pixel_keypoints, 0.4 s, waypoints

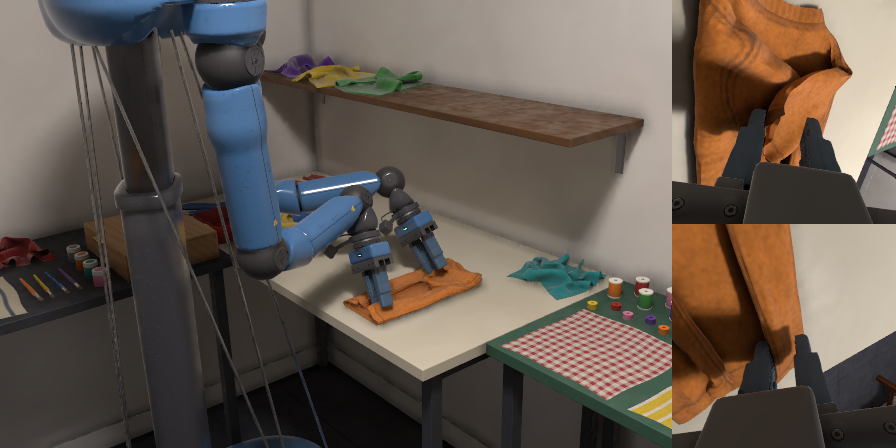R 99 167 1658, 25 96 -9, 50 -21 -84, 21. L 232 96 1806, 48 88 -7, 45 -32 -83, 33. Base. Camera 766, -5 -94 -34

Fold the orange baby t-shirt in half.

R531535484529609513543617509 L577488491595560516578554518 B500500500
